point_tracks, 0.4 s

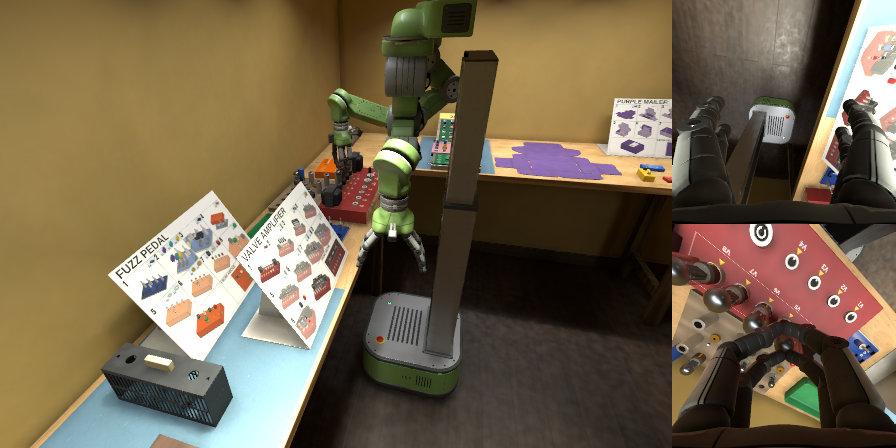R 27 -243 1447, 5 85 52, 37 47 -80, 0, tips 18 -7 146, 18 6 146, -18 8 145, -18 -6 145. L 133 89 849, 4 86 51, -98 -6 18, 126, tips 18 74 147, 18 -74 147, -18 -74 147, -18 74 147. Base. Camera 722, -4 -86 -51
0: (340.3, 135.4, 1.385)
1: (340.6, 163.2, 1.455)
2: (342.5, 164.8, 1.439)
3: (0.018, -0.007, 0.146)
4: (0.018, 0.006, 0.146)
5: (-0.018, 0.008, 0.145)
6: (-0.018, -0.006, 0.145)
10: (392.3, 216.7, 0.787)
11: (360.1, 257.4, 0.862)
12: (421.2, 262.1, 0.836)
13: (0.018, 0.074, 0.147)
14: (0.018, -0.074, 0.147)
15: (-0.018, -0.074, 0.147)
16: (-0.018, 0.074, 0.147)
base: (0.000, 0.000, 0.000)

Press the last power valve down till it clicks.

0: (340.8, 141.9, 1.398)
1: (340.8, 169.3, 1.467)
2: (342.7, 170.9, 1.451)
3: (0.018, -0.005, 0.145)
4: (0.018, 0.003, 0.144)
5: (-0.018, 0.005, 0.145)
6: (-0.018, -0.004, 0.145)
10: (392.4, 216.7, 0.787)
11: (360.3, 257.4, 0.862)
12: (421.4, 262.0, 0.836)
